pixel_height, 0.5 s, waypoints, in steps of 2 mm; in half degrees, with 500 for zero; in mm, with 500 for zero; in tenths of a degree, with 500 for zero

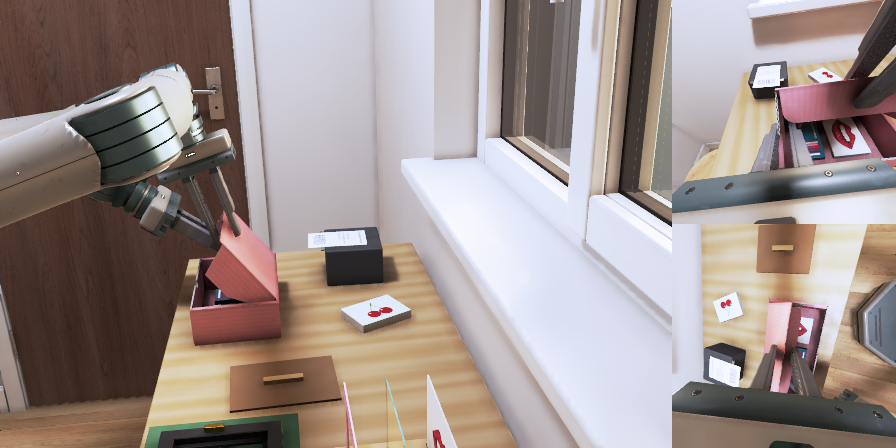R -210 429 1141, 27 96 3, -96 27 -9, 26. L -228 500 1246, 80 59 9, 12 -2 -99, 18. Base. Camera 1352, -2 35 94, 100 5 0

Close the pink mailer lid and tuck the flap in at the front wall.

R225233460500501497499 L201242431500500501500 B500500500
